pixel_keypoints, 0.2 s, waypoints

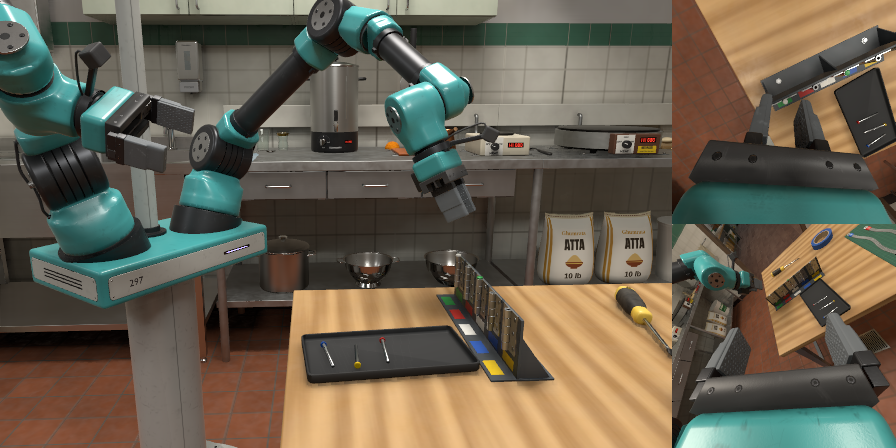R -225 -118 719, 96 28 6, -13 62 -77, 94. L 212 -23 902, 42 91 -4, -52 21 -83, 30. Camera 355, 0 -97 -24

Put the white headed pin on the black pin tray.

R250332500 L593392498617492497626483497
